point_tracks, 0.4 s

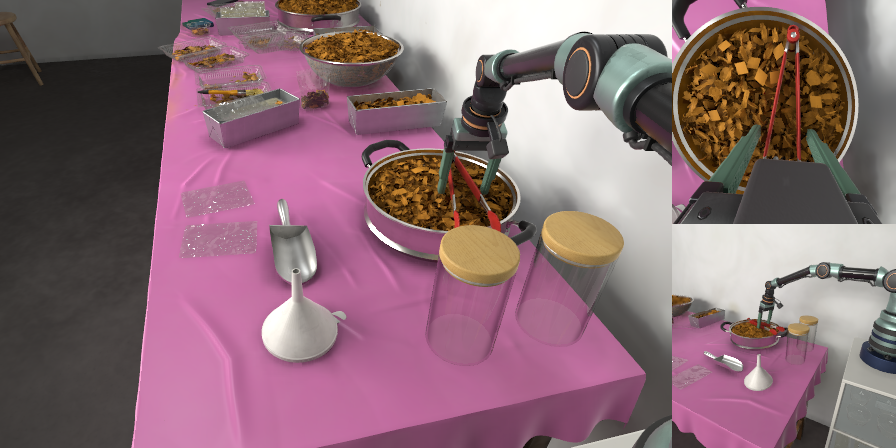R 232 -68 888, -1 67 74, 100 1 0, 67. Camera 582, 0 -80 -60
0: (477.2, 132.2, 0.799)
1: (438.6, 185.2, 0.888)
2: (486.5, 185.9, 0.888)

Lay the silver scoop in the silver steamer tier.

0: (478.3, 122.8, 0.783)
1: (438.9, 177.3, 0.873)
2: (487.6, 177.9, 0.872)
